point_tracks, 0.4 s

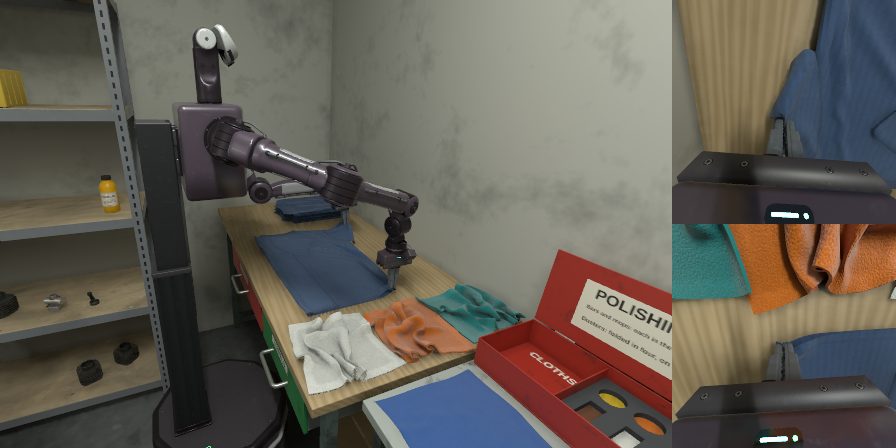R 188 199 1166, -3 94 33, -89 12 -44, 3. L 45 -10 1608, 9 91 40, -89 25 -38, 3. Base. Camera 1441, 3 -94 -34
0: (394.4, 249.6, 1.126)
1: (393.9, 281.8, 1.171)
2: (388.4, 283.2, 1.161)
10: (342.7, 196.2, 1.560)
11: (342.5, 221.4, 1.603)
12: (347.0, 220.1, 1.612)
base: (0.000, 0.000, 0.000)

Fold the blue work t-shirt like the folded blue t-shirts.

0: (392.1, 245.9, 1.116)
1: (391.6, 278.6, 1.161)
2: (386.1, 279.9, 1.151)
10: (335.0, 189.7, 1.531)
11: (336.9, 215.1, 1.578)
12: (340.8, 213.7, 1.585)
